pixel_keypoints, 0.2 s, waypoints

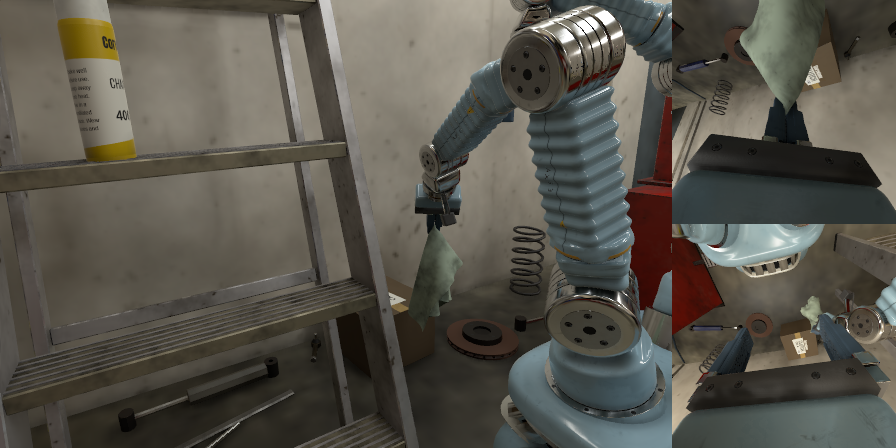R 374 -217 782, 6 96 26, -89 17 -42, 94. L 232 7 941, 10 63 77, -99 -4 16, 6. Camera 794, -5 -96 -26

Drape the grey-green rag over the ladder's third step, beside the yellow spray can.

R691238500706334500666338500 L601451500592502499600503501
